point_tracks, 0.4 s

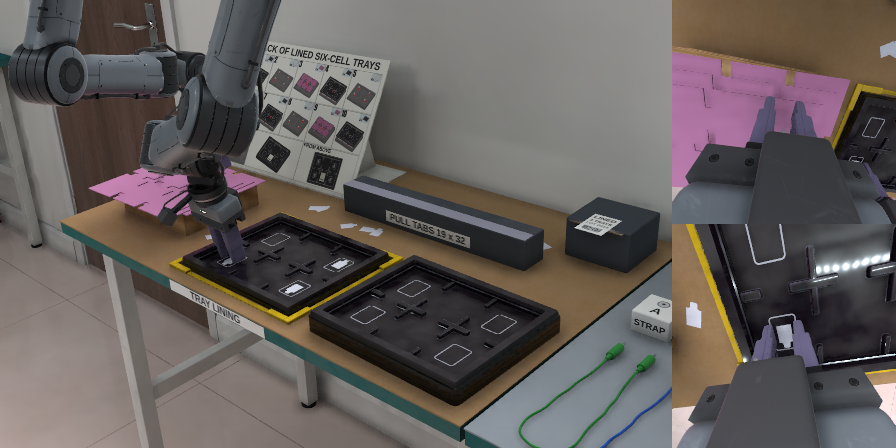R -192 51 1599, 23 80 55, 70 26 -66, 24. L -242 -129 1798, 21 81 54, 71 26 -66, 24. Base. Camera 732, -7 -90 -42
0: (210.7, 197.2, 1.532)
1: (223.2, 247.2, 1.613)
2: (238.3, 253.9, 1.584)
10: (200.8, 109.1, 1.733)
11: (224.4, 162.7, 1.784)
12: (211.1, 158.1, 1.813)
base: (0.000, 0.000, 0.000)

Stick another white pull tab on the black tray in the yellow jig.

0: (213.6, 193.3, 1.534)
1: (221.6, 246.3, 1.610)
2: (236.7, 253.2, 1.580)
10: (200.9, 109.0, 1.733)
11: (224.4, 162.6, 1.784)
12: (211.2, 158.1, 1.813)
